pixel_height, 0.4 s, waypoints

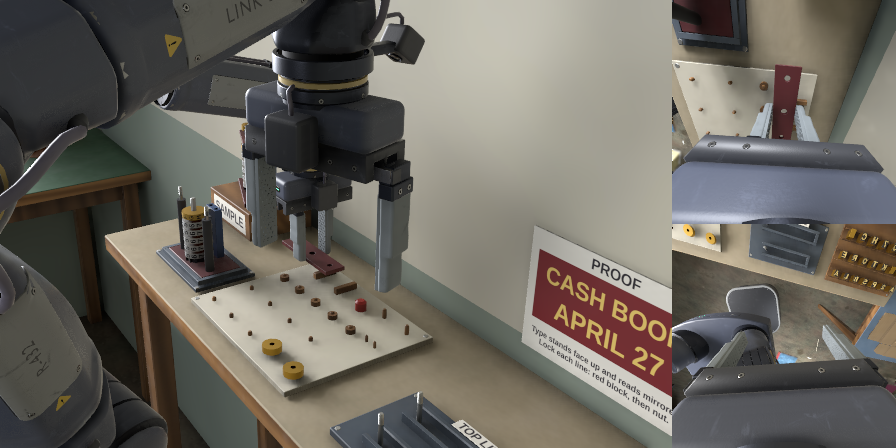R -9 268 555, 0 100 0, 78 0 -62, 110. L -33 515 1071, 0 100 0, 84 0 55, 32. Camera 567, 0 41 91, 100 0 0

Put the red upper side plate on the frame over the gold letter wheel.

R321248300500500500500 L223186132500501500469
